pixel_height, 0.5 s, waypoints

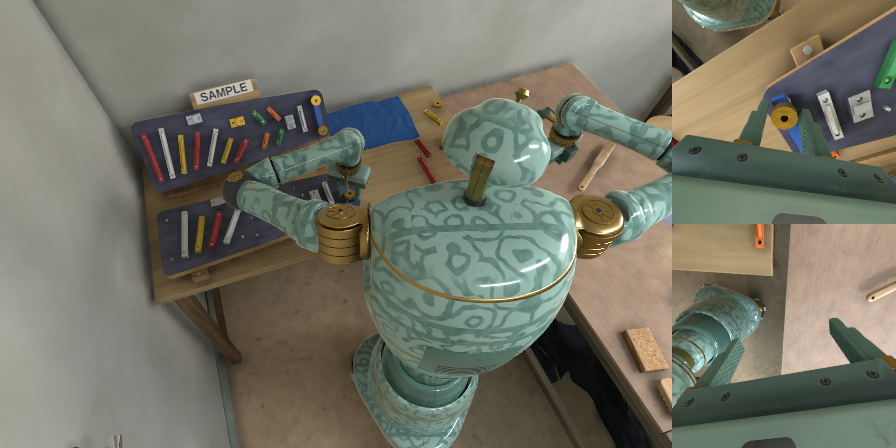R 526 945 773, -1 100 1, 83 0 56, 110. L -9 1024 766, 1 100 0, -93 1 37, 39. Base. Camera 1120, -4 84 54, 100 5 0

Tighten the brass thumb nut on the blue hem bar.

R544168175 L349193096500375500500 B500500500
